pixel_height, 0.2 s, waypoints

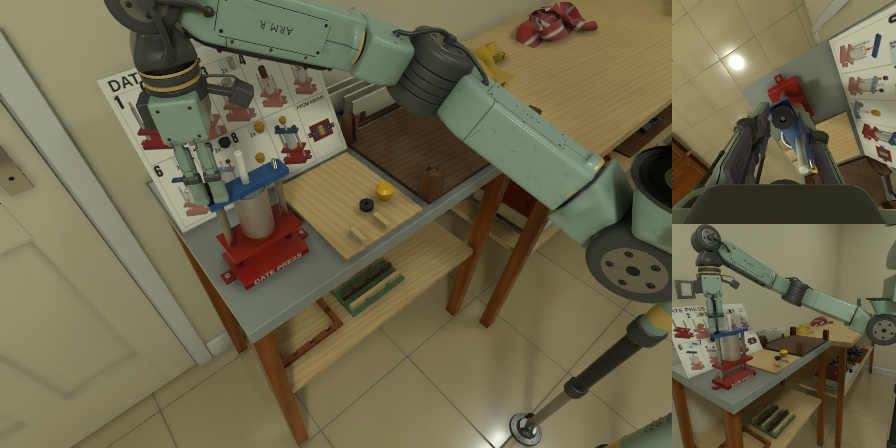R -192 361 417, -1 100 0, -17 0 99, 37. Base. Camera 575, -3 74 67, 100 4 0

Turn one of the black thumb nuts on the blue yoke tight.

R209180214500501500463 B500500500
